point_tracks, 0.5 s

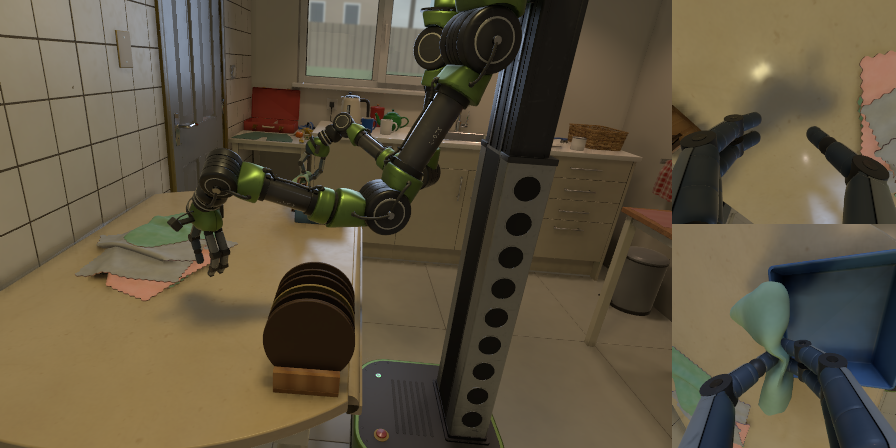R -103 -182 1576, -31 88 35, 95 29 10, 0, tips 0 -14 144, 12 2 147, -12 4 147. L -290 88 934, -7 93 36, -72 -30 62, 50, tips 0 34 145, 12 -33 147, -12 -33 147. Base. Camera 1342, 6 -93 -36
0: (317.3, 145.4, 1.534)
1: (305.6, 174.5, 1.575)
2: (310.6, 176.1, 1.577)
3: (0.000, -0.014, 0.144)
4: (0.012, 0.002, 0.147)
5: (-0.012, 0.004, 0.147)
10: (204.1, 212.0, 0.890)
11: (198.8, 256.5, 0.956)
12: (215.1, 267.4, 0.912)
13: (0.000, 0.034, 0.145)
14: (0.012, -0.033, 0.147)
15: (-0.012, -0.033, 0.147)
base: (0.000, 0.000, 0.000)

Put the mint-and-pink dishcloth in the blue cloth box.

0: (328.3, 154.9, 1.545)
1: (315.9, 183.4, 1.585)
2: (320.8, 185.1, 1.588)
3: (0.000, 0.011, 0.131)
4: (0.012, -0.019, 0.135)
5: (-0.012, -0.016, 0.136)
10: (204.1, 212.0, 0.890)
11: (198.7, 256.5, 0.956)
12: (215.1, 267.4, 0.912)
13: (0.000, 0.033, 0.146)
15: (-0.012, -0.034, 0.147)
